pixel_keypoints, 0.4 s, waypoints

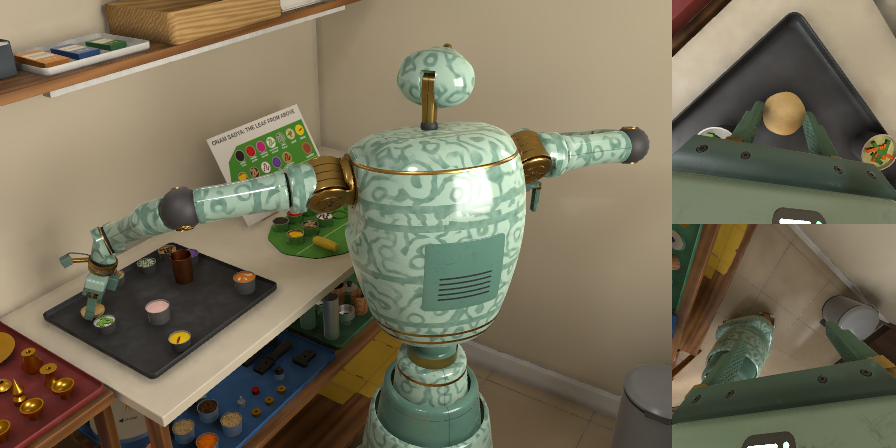R 527 -42 1947, 3 88 47, 97 -14 21, 110. L -619 213 1686, -33 84 43, -3 -47 88, 56. Base. Camera 994, -3 -88 -47

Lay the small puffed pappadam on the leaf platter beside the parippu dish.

R681422500 L263527482260575480252598483 B500500500
